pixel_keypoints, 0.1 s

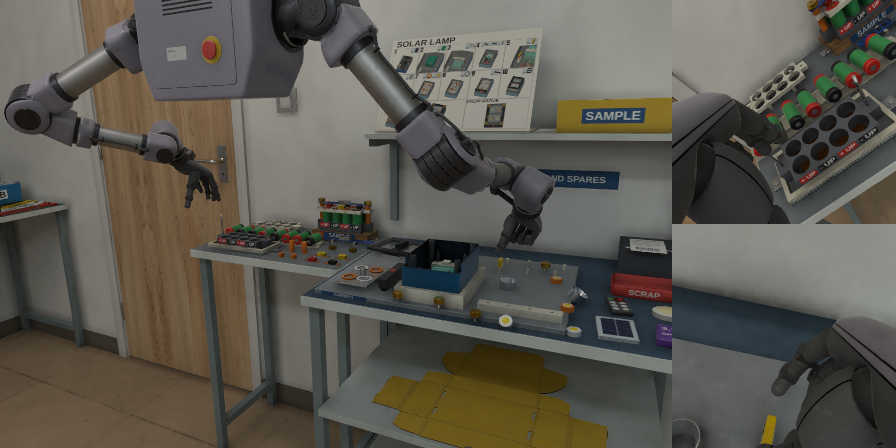R 430 59 1302, -33 84 43, 61 -16 78, 25, tips 15 19 124, 23 74 126, 5 44 75, -11 40 66, -27 37 59. L -399 -70 1509, 3 97 23, -48 22 -85, 96, tips 15 12 123, 26 -105 124, 5 -106 125, -16 -106 122, -40 -102 103. Base. Camera 451, -3 -97 -23

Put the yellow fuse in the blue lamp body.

R688477501662538504667534499t500500500i500500500m500500500r500500500l500500500 L362404500t500500500 B500500500
